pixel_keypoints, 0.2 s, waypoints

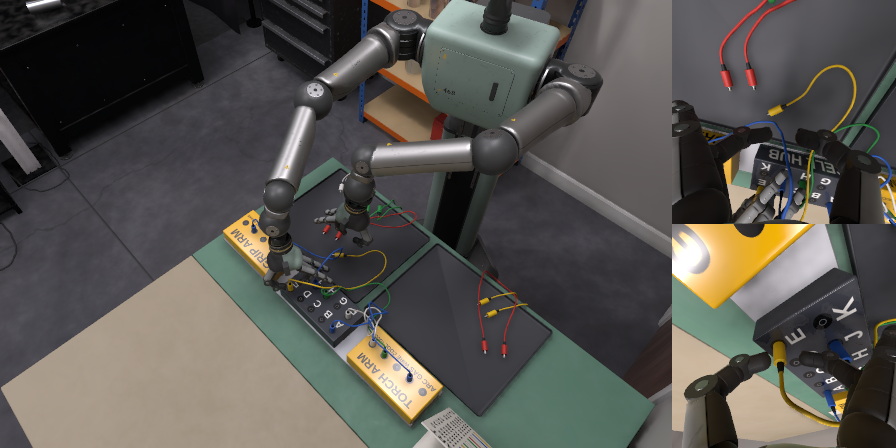R -119 170 1370, 12 76 64, 97 -23 8, 28, tips 0 -23 130, 23 103 129, 0 23 130, -23 102 129. L 38 39 1423, -9 56 82, 78 55 -29, 23, tips 0 21 128, 23 -100 132, 0 -20 130, -23 -103 129. Base. Camera 1271, -1 -59 -81

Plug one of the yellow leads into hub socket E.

R447544499445595499465588500t500494499m500503501r500500500 L513479491510523492504509493t500500500i500496496m500499500 B500500500
